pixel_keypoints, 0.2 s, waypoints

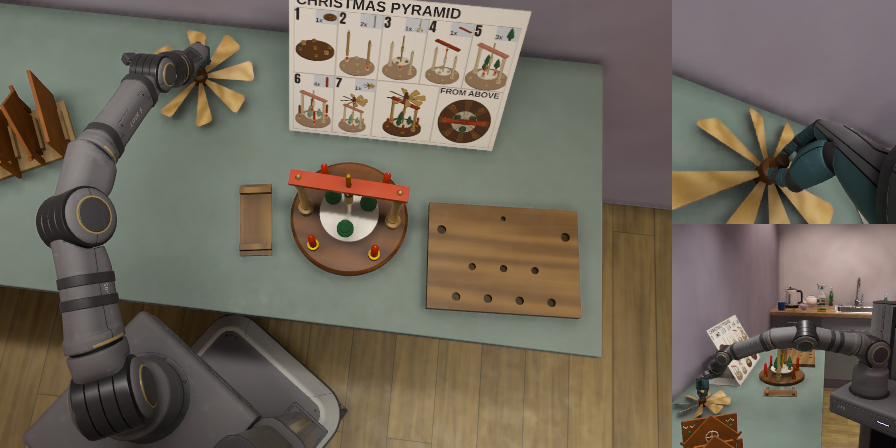R -287 -317 1284, -12 18 98, 60 -77 21, 4, tips 13 29 104, 13 54 105, 6 37 55. Base. Camera 1192, -1 -27 -96

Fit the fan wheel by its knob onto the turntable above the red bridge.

R353222481356268483362259482t501512496i502488496m500500499 B500500500
